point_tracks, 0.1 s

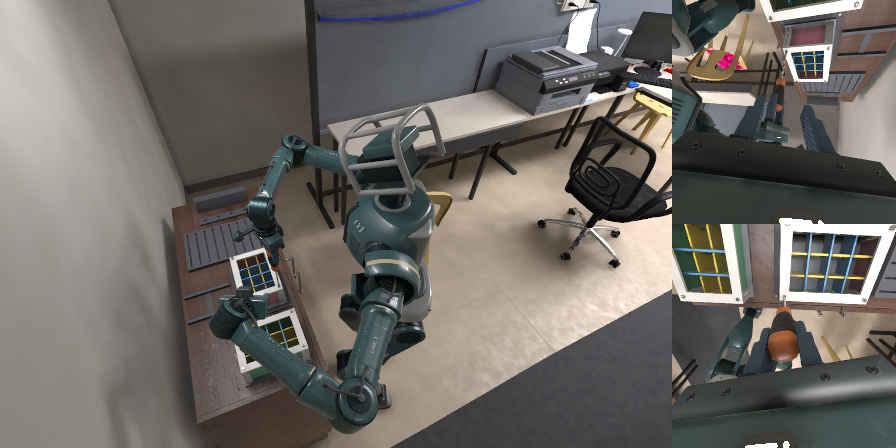R -203 102 1148, 3 69 72, -61 -56 56, 29. L -214 194 944, 4 -2 100, -100 -4 4, 46. Base. Camera 1975, -1 -69 -72
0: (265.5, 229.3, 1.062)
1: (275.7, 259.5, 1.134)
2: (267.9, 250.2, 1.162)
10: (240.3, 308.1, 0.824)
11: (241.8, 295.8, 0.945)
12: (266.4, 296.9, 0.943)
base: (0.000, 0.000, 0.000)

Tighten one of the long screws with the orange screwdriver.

0: (265.6, 229.6, 1.063)
1: (272.0, 257.5, 1.143)
2: (271.7, 252.7, 1.157)
10: (240.1, 308.3, 0.825)
11: (241.7, 296.0, 0.946)
12: (266.3, 297.0, 0.943)
